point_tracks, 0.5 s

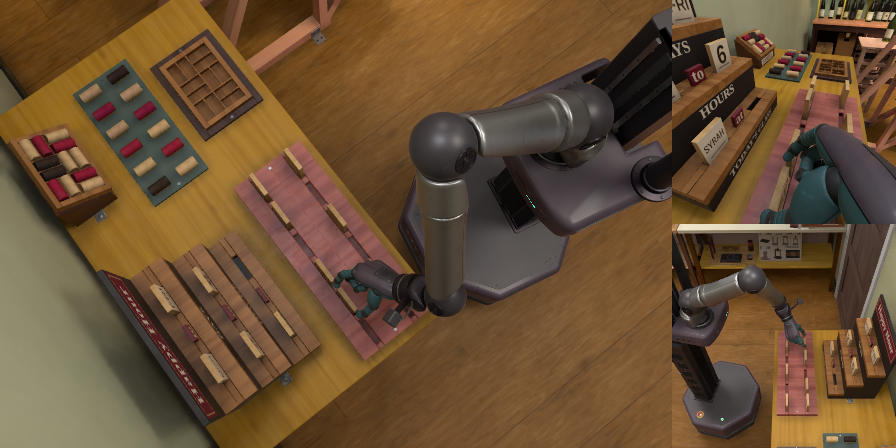R 28 153 1381, -45 50 74, -61 -78 16, 41, tips 15 8 124, 15 85 125, 6 44 74, -10 40 66, -22 39 60. Base. Camera 1465, 0 -20 -98
0: (377.1, 270.8, 1.292)
1: (357.4, 308.8, 1.376)
2: (339.3, 285.4, 1.386)
3: (0.015, 0.008, 0.124)
4: (0.015, 0.085, 0.125)
5: (0.006, 0.044, 0.074)
6: (-0.010, 0.040, 0.066)
7: (-0.022, 0.039, 0.060)
base: (0.000, 0.000, 0.000)

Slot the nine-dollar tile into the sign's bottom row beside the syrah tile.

0: (376.2, 271.1, 1.314)
1: (356.4, 308.3, 1.398)
2: (338.7, 285.4, 1.407)
7: (-0.021, 0.039, 0.060)
